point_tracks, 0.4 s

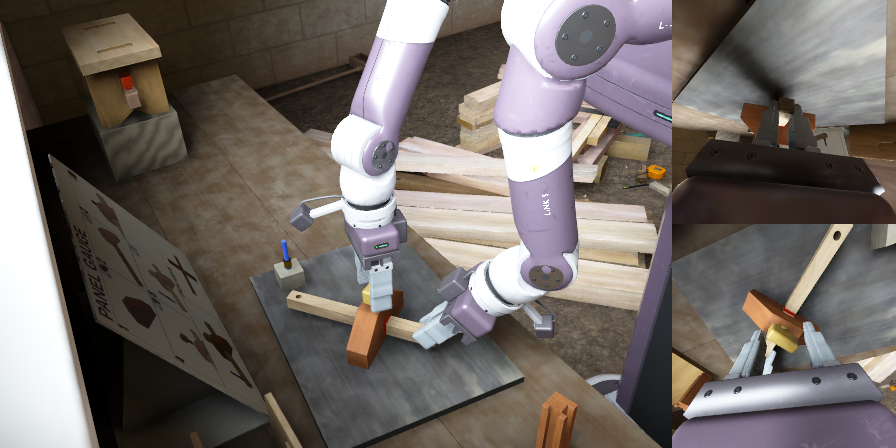R 53 90 864, 8 82 57, -25 -53 81, 54. L 130 150 862, -51 51 69, -43 55 -72, 19. Base. Camera 676, -9 -81 -58
0: (368.6, 216.2, 0.796)
1: (381.3, 303.6, 0.834)
2: (365.3, 271.3, 0.894)
10: (486.1, 293.3, 0.779)
11: (423.3, 339.4, 0.848)
12: (432.0, 320.7, 0.876)
base: (0.000, 0.000, 0.000)

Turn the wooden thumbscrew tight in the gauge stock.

0: (368.9, 216.2, 0.796)
1: (376.8, 290.7, 0.856)
2: (369.3, 283.0, 0.871)
10: (486.5, 293.2, 0.779)
11: (425.4, 334.4, 0.855)
12: (430.0, 324.8, 0.869)
